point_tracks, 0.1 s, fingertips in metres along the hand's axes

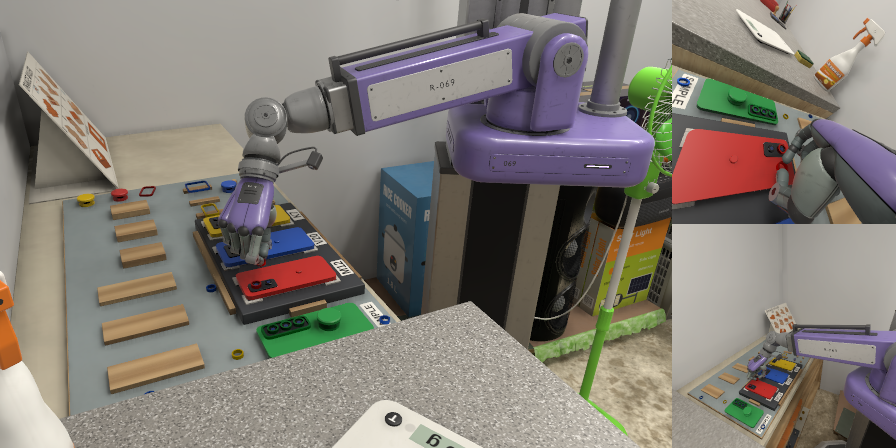R -124 64 900, -1 89 46, -20 45 -87, 0, tips 18 35 104, 19 59 105, 7 32 72, -8 28 67, -17 31 59. Base. Camera 526, 0 -89 -45
0: (254.4, 194.8, 0.846)
1: (260.5, 259.3, 0.909)
2: (256.6, 265.6, 0.892)
3 thumb: (0.018, 0.035, 0.104)
4 index: (0.019, 0.059, 0.105)
5 middle: (0.007, 0.032, 0.072)
6 ring: (-0.008, 0.028, 0.067)
7 little: (-0.017, 0.031, 0.059)
base: (0.000, 0.000, 0.000)

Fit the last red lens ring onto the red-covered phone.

0: (261.4, 206.1, 0.823)
1: (266.8, 271.8, 0.886)
2: (264.1, 278.6, 0.868)
3 thumb: (0.018, 0.038, 0.102)
4 index: (0.020, 0.055, 0.102)
5 middle: (0.007, 0.033, 0.073)
6 ring: (-0.008, 0.028, 0.066)
7 little: (-0.017, 0.031, 0.060)
